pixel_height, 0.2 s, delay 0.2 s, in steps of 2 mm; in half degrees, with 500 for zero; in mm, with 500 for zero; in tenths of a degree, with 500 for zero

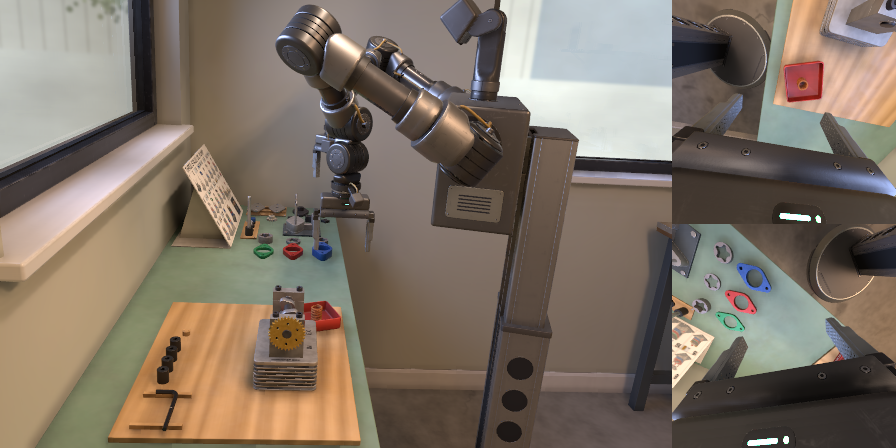R 13 387 1688, 0 100 0, 81 0 -59, 110. L 41 458 1292, 0 100 0, -100 0 -5, 110. Base. Camera 1533, 2 30 95, 100 -6 0

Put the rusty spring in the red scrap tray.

done
